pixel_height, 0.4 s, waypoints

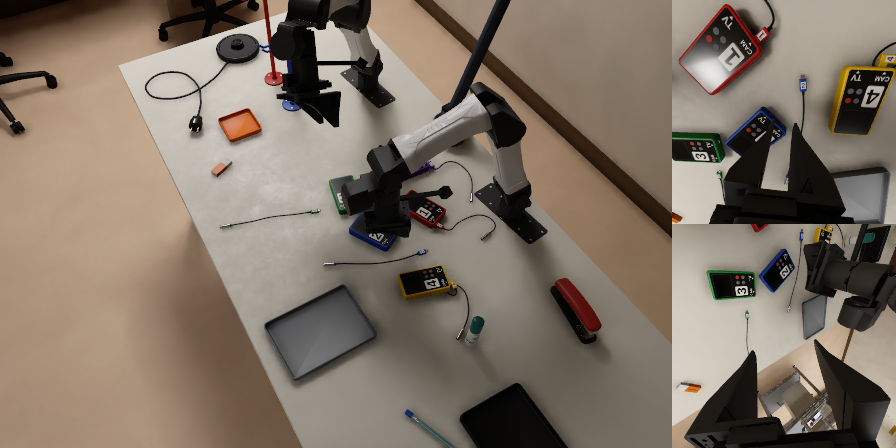R -30 911 965, 8 82 -57, 46 -53 -71, 75. L 147 1102 799, 6 100 8, 5 7 -100, 24. Camera 1178, -1 80 60, 100 1 0

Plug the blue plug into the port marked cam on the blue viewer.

R337143216492435521500 L421239058498460479500
